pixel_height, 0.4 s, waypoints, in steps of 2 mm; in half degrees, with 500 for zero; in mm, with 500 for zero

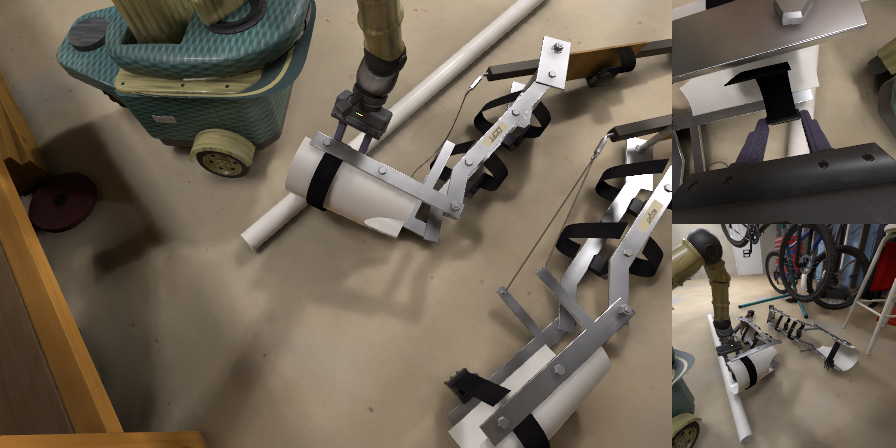R -56 747 536, -39 86 -34, -86 -20 48, 45. Camera 871, -10 89 44, 99 11 0

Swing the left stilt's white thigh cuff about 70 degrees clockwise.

R354145055495515498485
